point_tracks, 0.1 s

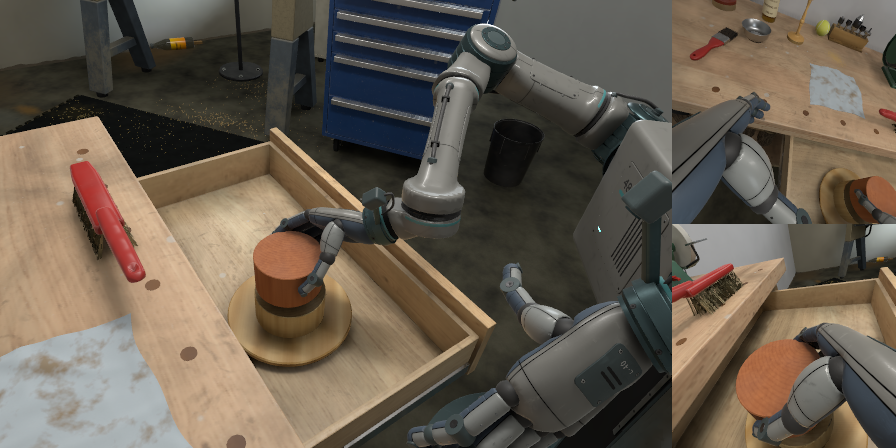R -67 60 681, -66 75 5, -54 -52 67, 93, tips 15 -2 124, 21 109 115, 4 106 122, -13 105 119, -28 100 99. L 103 105 399, -52 2 86, 58 -73 37, 93, tips 15 37 105, 21 -130 99, 4 -132 103, -13 -133 99, -32 -124 77. Camera 621, 7 -76 -65
0: (343.7, 202.5, 0.676)
1: (308.7, 288.1, 0.644)
2: (271.7, 243.4, 0.719)
3: (0.015, -0.002, 0.124)
4: (0.021, 0.109, 0.115)
5: (0.004, 0.106, 0.122)
6: (-0.013, 0.105, 0.119)
7: (-0.028, 0.100, 0.099)
10: (595.8, 384.7, 0.296)
11: (486.4, 294.0, 0.419)
12: (421.9, 403.8, 0.378)
13: (0.015, 0.037, 0.105)
14: (0.021, -0.130, 0.099)
15: (0.004, -0.132, 0.103)
16: (-0.013, -0.133, 0.099)
17: (-0.032, -0.124, 0.077)

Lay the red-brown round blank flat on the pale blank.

0: (344.8, 203.3, 0.678)
1: (307.6, 285.8, 0.650)
2: (274.9, 246.4, 0.716)
3: (0.018, 0.050, 0.114)
4: (0.021, 0.091, 0.119)
5: (0.004, 0.090, 0.124)
6: (-0.012, 0.094, 0.122)
7: (-0.028, 0.101, 0.098)
10: (596.9, 384.7, 0.296)
11: (487.1, 294.0, 0.419)
12: (422.6, 403.8, 0.378)
14: (0.021, -0.131, 0.099)
16: (-0.013, -0.132, 0.099)
